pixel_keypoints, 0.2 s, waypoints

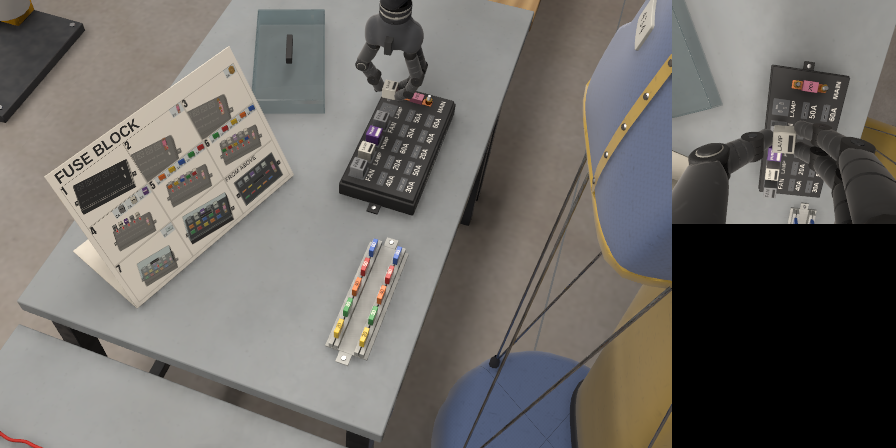R 111 -281 1562, 1 59 81, 96 23 -18, 23, tips 0 -24 176, 15 22 178, -15 22 178. Base. Camera 1251, 0 -58 -81

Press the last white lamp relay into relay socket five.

R555226522546291520560295521t500507497i500493498m500494498 B500500500
